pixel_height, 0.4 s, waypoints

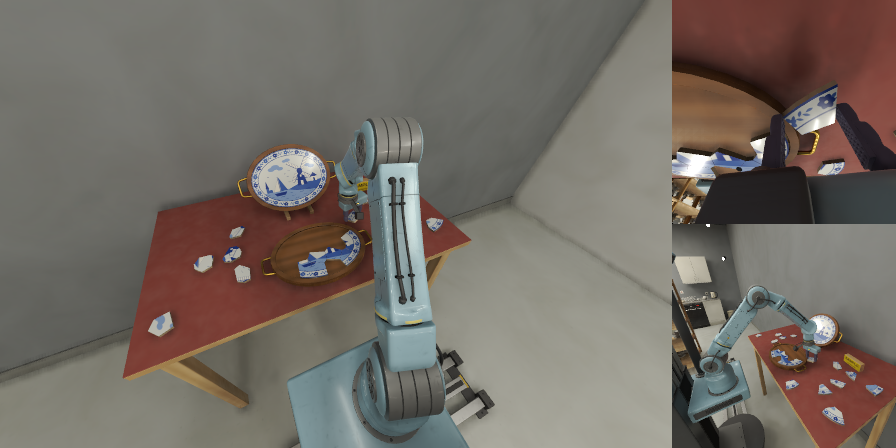R 42 573 628, 0 100 0, 83 0 57, 52. Base. Camera 626, 0 69 72, 100 0 0

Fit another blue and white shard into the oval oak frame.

R322219059500563500498 B500500500
